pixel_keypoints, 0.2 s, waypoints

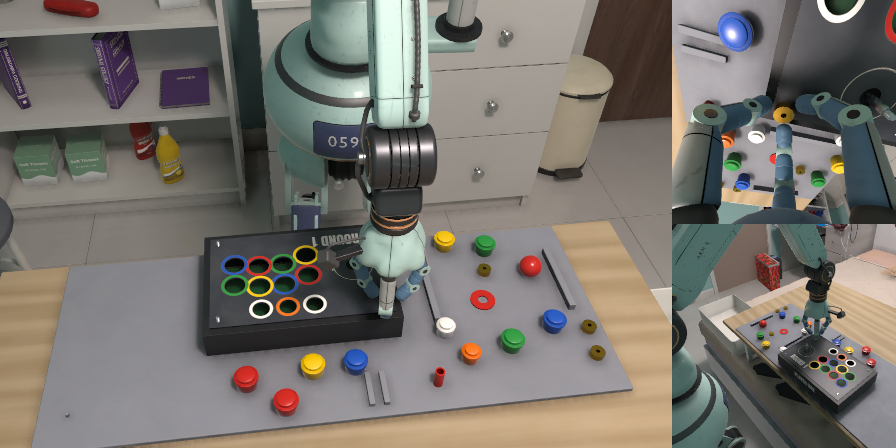R 71 102 932, 0 72 70, 13 -69 71, 28, tips 0 -22 146, 19 11 146, -19 11 146. Base. Camera 1583, 1 -71 -70

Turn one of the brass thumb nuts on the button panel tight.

R555518500548629498551586502t500500500i500500500m501500500
